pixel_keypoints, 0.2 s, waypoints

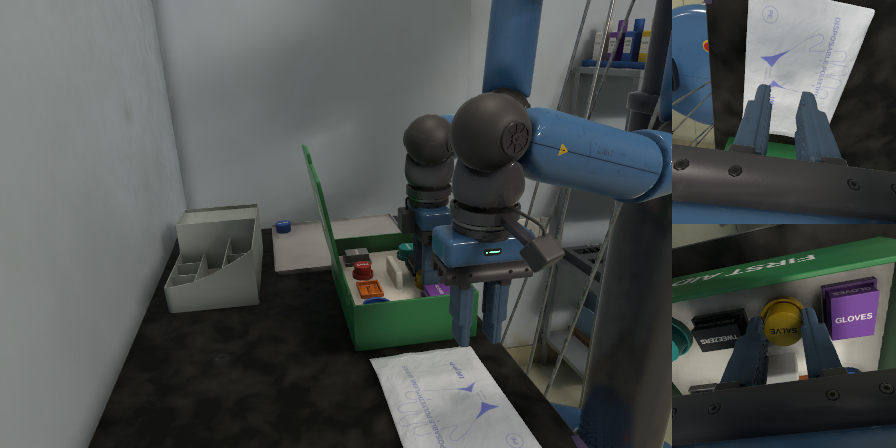R 152 80 799, 4 93 36, 14 35 -93, 33. L 159 120 540, 5 94 35, -99 9 -12, 26. Base. Camera 432, -5 -93 -35

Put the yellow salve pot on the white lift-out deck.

R590469500584561497593579503 L645510500 B500500500
